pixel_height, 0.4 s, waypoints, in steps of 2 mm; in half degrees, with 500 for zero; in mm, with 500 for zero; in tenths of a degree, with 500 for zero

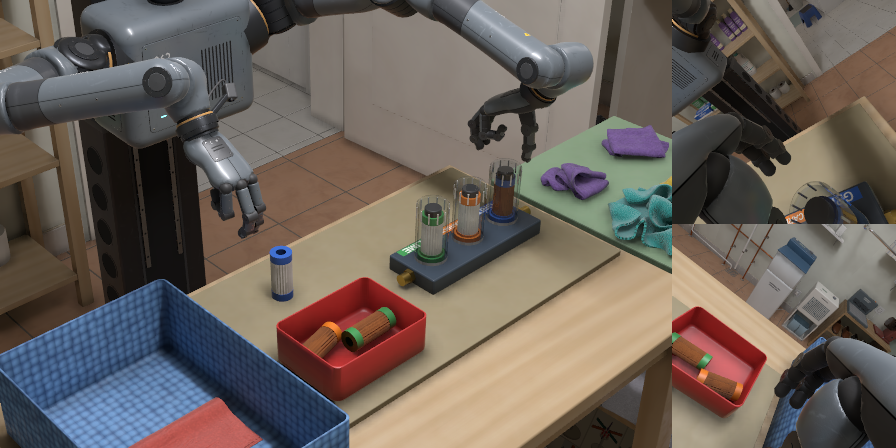R -158 912 1441, 0 100 -1, 65 0 -76, 48, tips 17 14 123, 26 79 125, 6 79 125, -13 40 67. L 295 964 1757, -1 100 0, 80 1 -60, 71, tips 17 -3 124, 28 -90 125, 6 -91 125, -13 -40 66. Base. Camera 1990, 0 54 84, 100 1 0

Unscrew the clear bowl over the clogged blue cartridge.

R235217539500500500499t500500500i500501500m500500500r500500499 L505167489500502499500t500500500i500500500m500500500r500500499 B500500500
